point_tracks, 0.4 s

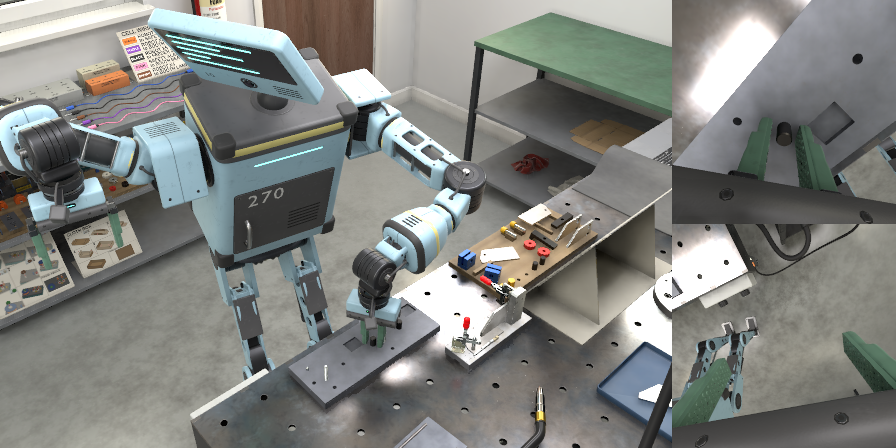R -438 45 1132, 2 80 59, -88 30 -37, 110. L 84 261 1476, 2 81 59, -94 -19 29, 24. Base. Camera 1125, -2 -80 -59
0: (63.8, 191.0, 1.060)
1: (119.9, 237.3, 1.156)
2: (43.1, 260.7, 1.107)
10: (372.9, 299.3, 1.405)
11: (362.8, 336.0, 1.483)
12: (381.6, 340.7, 1.470)
base: (0.000, 0.000, 0.000)

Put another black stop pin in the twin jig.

0: (63.8, 191.1, 1.060)
1: (119.8, 237.3, 1.156)
2: (43.1, 260.7, 1.107)
10: (374.2, 287.6, 1.388)
11: (364.0, 325.5, 1.465)
12: (383.0, 330.2, 1.452)
